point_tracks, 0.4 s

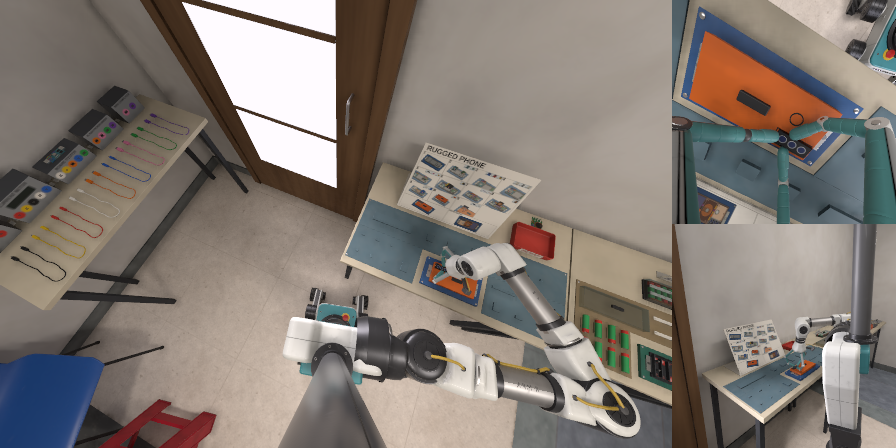R 442 190 929, 10 26 96, -91 -36 19, 18, tips 0 -14 165, 14 7 166, -15 7 168. Base. Camera 950, -1 -36 -93
0: (453.3, 266.8, 0.814)
1: (446.1, 270.7, 0.925)
2: (436.9, 267.0, 0.933)
3: (0.000, -0.014, 0.165)
4: (0.014, 0.007, 0.166)
5: (-0.015, 0.007, 0.168)
base: (0.000, 0.000, 0.000)

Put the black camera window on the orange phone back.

0: (453.9, 266.7, 0.809)
1: (447.3, 270.9, 0.921)
2: (436.6, 266.6, 0.929)
3: (0.000, -0.017, 0.165)
4: (0.017, 0.008, 0.167)
5: (-0.017, 0.008, 0.168)
